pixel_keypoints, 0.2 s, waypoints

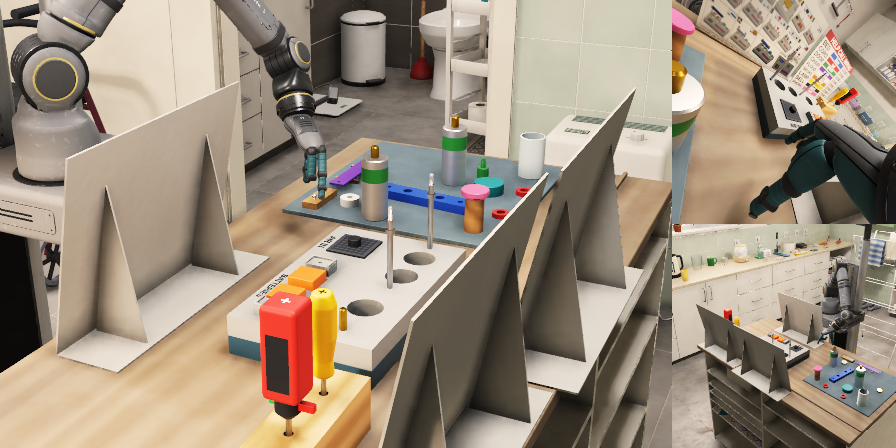R -36 -64 1669, 2 94 35, 28 33 -90, 55, tips 13 -7 104, 13 85 105, 5 37 62. Base. Camera 689, -1 -92 -39

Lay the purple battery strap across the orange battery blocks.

R483321542476416539497433541t500500500i500500500m500500500 B500500500
